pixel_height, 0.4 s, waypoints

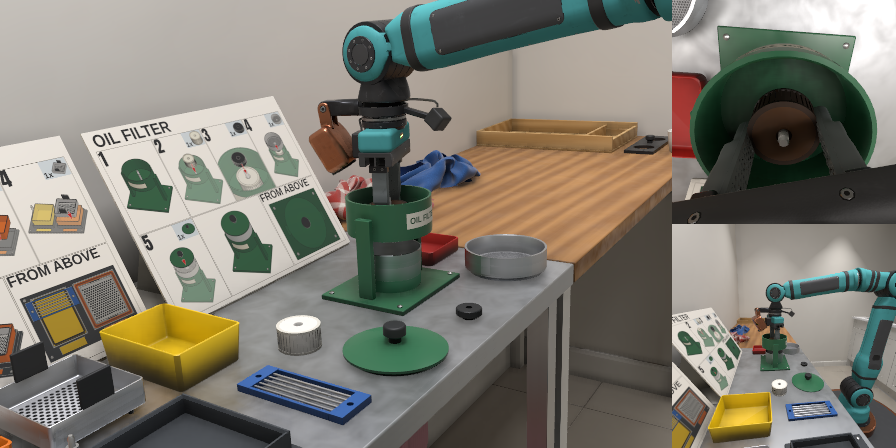R 58 277 1046, 0 100 0, -32 0 -95, 51. Camera 401, -2 27 96, 100 6 0

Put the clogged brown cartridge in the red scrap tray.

R386175172500500500490
